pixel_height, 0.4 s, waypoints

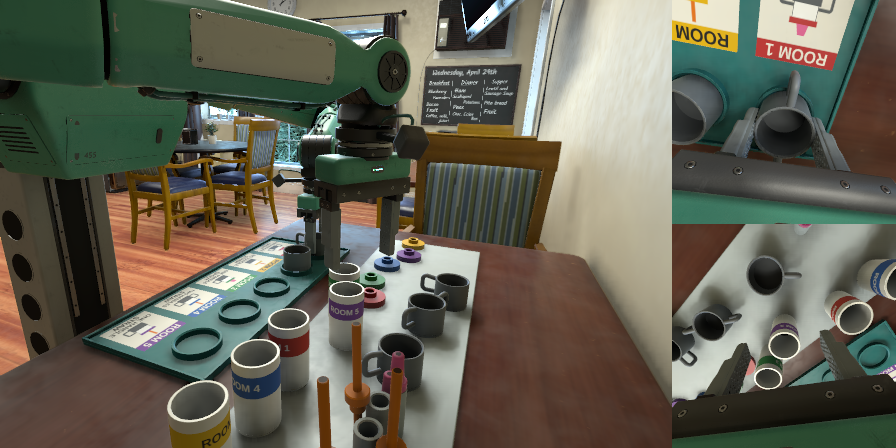R 35 168 447, 0 100 1, -82 1 -57, 77. L -37 292 823, 0 100 0, 38 0 92, 56. Base. Camera 326, 1 28 96, 100 -2 0

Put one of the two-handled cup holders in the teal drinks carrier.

L316242034500500500515 B500500500
